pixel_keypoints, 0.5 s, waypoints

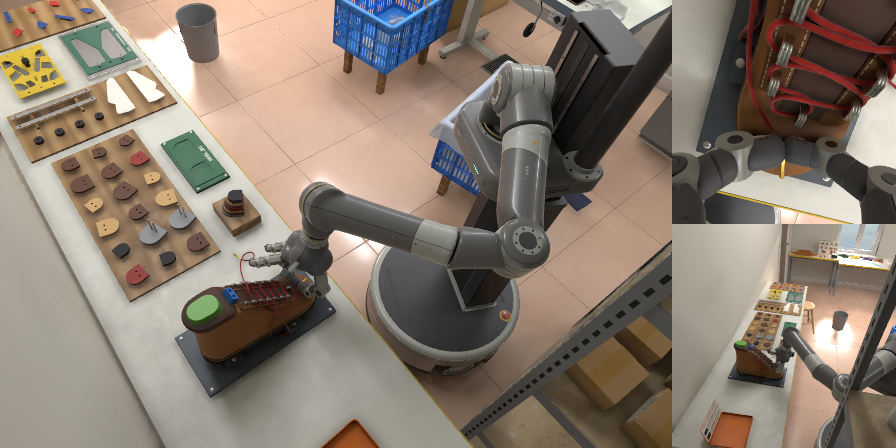R -91 149 1169, -24 67 71, -79 -56 26, 0, tips 0 -11 158, 30 119 162, 0 8 161, -30 122 160. Base. Camera 1128, 5 -57 -82

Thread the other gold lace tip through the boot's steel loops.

R476541447474603440465593447t500503498i500493506m500493496r500490508 B500500500
